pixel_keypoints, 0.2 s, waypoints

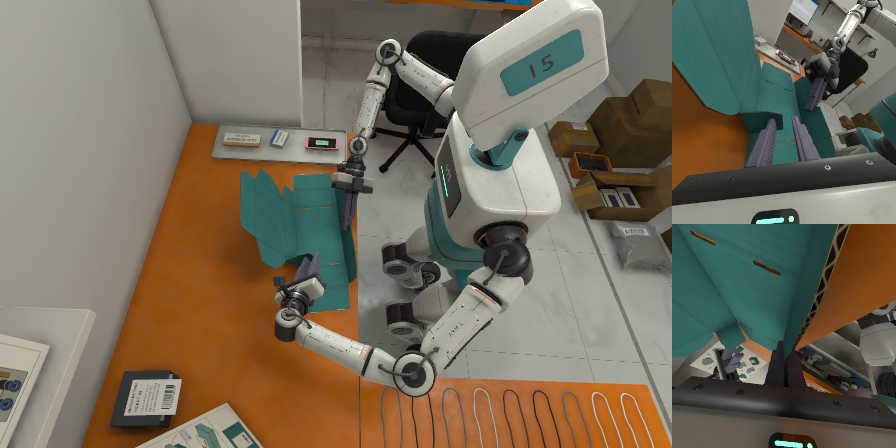R 33 9 1190, -15 99 2, 90 13 41, 3. L -71 105 1082, 16 -51 85, 83 -39 -39, 30. Base. Camera 1793, 5 -54 -84

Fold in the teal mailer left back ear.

R519450507509503504512504501 L462577519479536519464544517 B500500500
